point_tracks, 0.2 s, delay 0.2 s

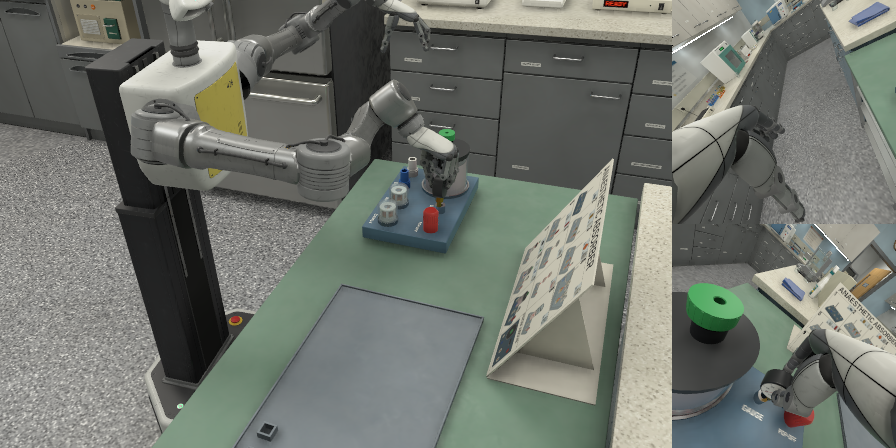R 251 -98 1597, 9 86 50, 90 14 -41, 9, tips 15 32 134, 17 66 135, 7 49 67, -11 47 60. L 198 -513 1938, 6 83 56, -100 8 -1, 104, tips 9 10 133, 25 -112 135, 7 -113 135, -11 -113 131. Base. Camera 954, -7 -82 -56
0: (439.4, 135.4, 1.537)
1: (434.1, 181.1, 1.603)
2: (445.9, 182.6, 1.591)
3: (0.015, 0.032, 0.134)
4: (0.017, 0.066, 0.135)
5: (0.007, 0.049, 0.067)
6: (-0.011, 0.047, 0.060)
10: (403.1, 4.6, 1.871)
11: (381.9, 48.0, 1.938)
12: (424.4, 44.8, 1.939)
13: (0.009, 0.010, 0.133)
14: (0.025, -0.112, 0.135)
15: (0.007, -0.113, 0.135)
16: (-0.011, -0.113, 0.131)
base: (0.000, 0.000, 0.000)

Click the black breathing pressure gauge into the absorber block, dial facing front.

0: (439.5, 133.2, 1.534)
1: (436.1, 179.4, 1.598)
2: (444.2, 180.3, 1.590)
3: (0.018, 0.060, 0.123)
4: (0.022, 0.039, 0.124)
5: (0.007, 0.049, 0.068)
6: (-0.011, 0.046, 0.061)
10: (403.2, 4.8, 1.871)
11: (382.0, 48.1, 1.937)
12: (424.5, 44.9, 1.939)
